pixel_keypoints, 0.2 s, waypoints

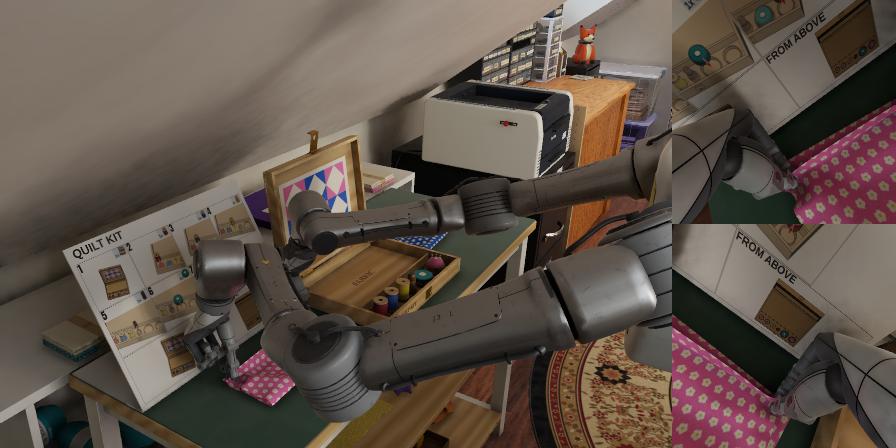R -69 196 1353, 35 93 14, -75 18 64, 0, tips 17 40 136, 19 51 134, 7 49 68, -12 47 60. L -192 268 1185, 35 92 14, 75 -19 -63, 0, tips 17 -42 136, 18 -54 135, 7 -49 67, -11 -47 60. Base. Camera 738, 0 -92 -40

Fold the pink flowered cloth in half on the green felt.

R446562499472641497462642500t503529487i504480489m500499503r501499502 L368631501398720499389721502t503472487i504523488m500501503r500501502 B500500500
